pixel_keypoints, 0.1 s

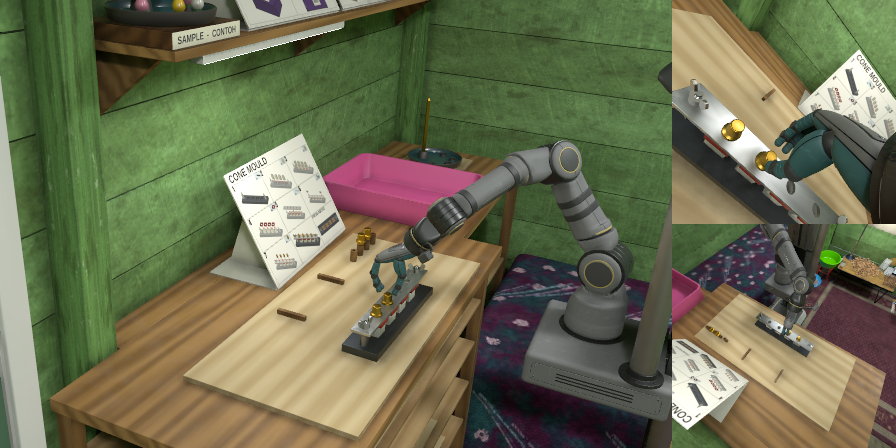R 110 139 1604, -7 92 38, -90 -22 38, 22, tips 13 21 105, 18 55 106, 3 56 105. Base. Camera 854, 5 -92 -39

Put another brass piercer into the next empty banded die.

R551500528557580526535570529t500495500i500506500m501507500 B500500500
